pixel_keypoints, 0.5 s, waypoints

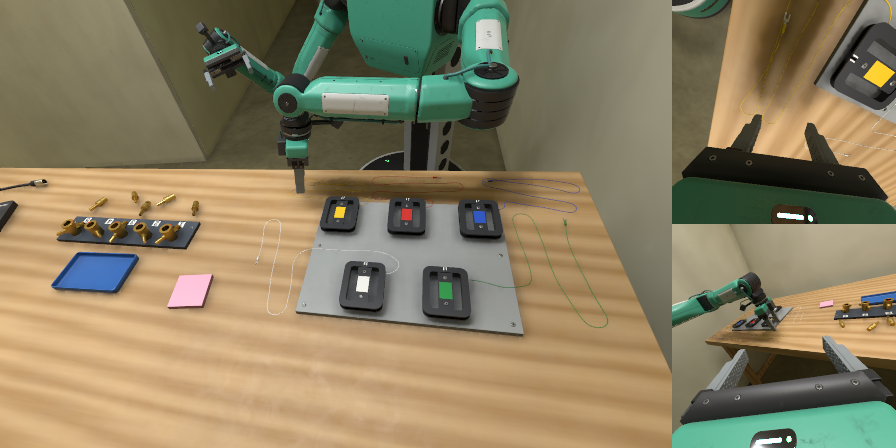R -307 -428 988, 38 75 -54, -90 43 -3, 110. L -88 -110 835, -1 74 67, 8 67 -74, 64. Camera 586, -13 -66 -74

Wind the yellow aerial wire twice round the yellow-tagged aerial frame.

R387251500 L459368492452441515475429472
